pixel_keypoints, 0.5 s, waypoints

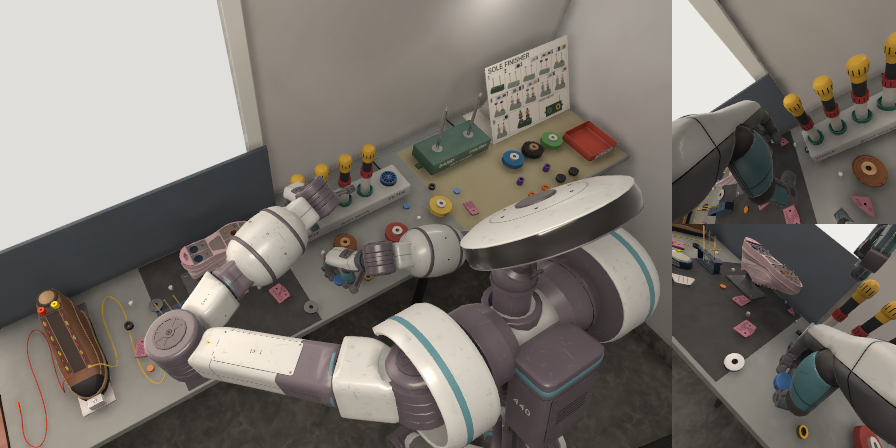R 11 167 1500, -1 58 81, -73 -56 39, 27, tips 21 33 153, 34 80 154, 9 80 154. L -95 -20 1416, 0 58 82, 59 66 -47, 35, tips 24 -20 139, 23 -96 141, 9 -54 93. Base. Camera 1403, 1 -58 -81

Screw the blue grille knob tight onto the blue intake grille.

R539483528540520530531514523t502522494i498487496m499490496 L464449500472499499460477501t500500500i500500500m500500500 B500500500
